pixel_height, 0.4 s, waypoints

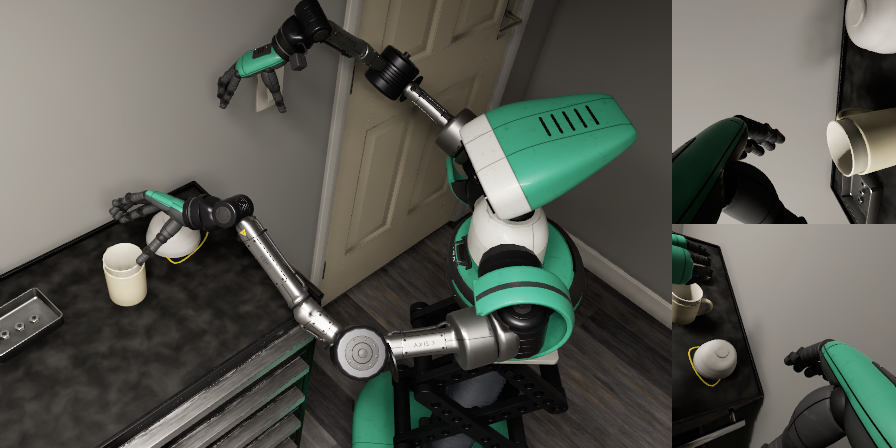R -70 901 1186, 0 100 0, -100 0 3, 96, tips 15 -12 123, 21 106 124, 4 106 125, -13 107 122, -28 104 102. L -270 1031 923, -74 56 -37, 48 6 -87, 95, tips 15 8 124, 21 -102 125, 4 -102 125, -12 -102 122, -28 -101 104. Camera 1226, 8 72 69, 99 -11 0

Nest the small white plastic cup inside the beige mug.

R252104325500500500500 L144234208500500499499t500499500i500500500m500501500r500500500l500500500
